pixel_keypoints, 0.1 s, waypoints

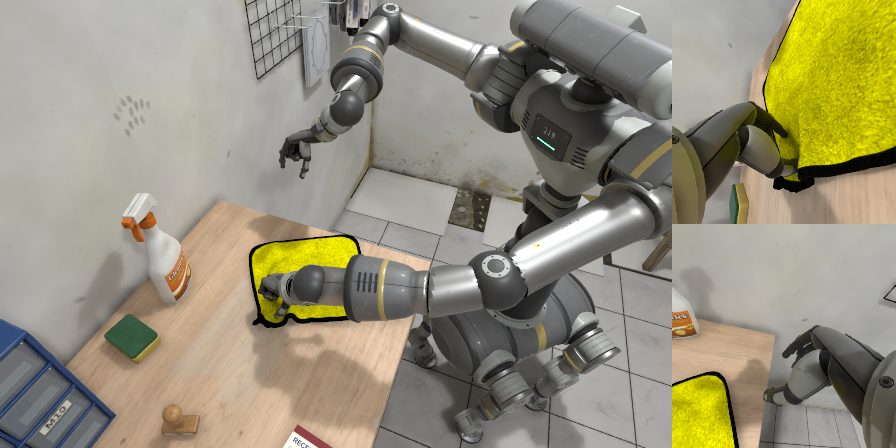R -104 -132 970, -26 87 41, -77 -44 45, 33, tips 12 8 105, 12 71 105, 5 36 63, -8 34 55, -18 33 50. L -136 180 897, -38 76 53, 38 65 -66, 21, tips 12 -16 105, 13 -63 106, 5 -37 63, -8 -34 55, -18 -33 50. Camera 1653, -1 -71 -71

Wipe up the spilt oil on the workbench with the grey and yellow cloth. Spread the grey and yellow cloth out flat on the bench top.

R467344500465424498447409502t500500500i500500500m500500500r500500500l500499499 L456565504441631506437612501t501497500i499504500l501500499
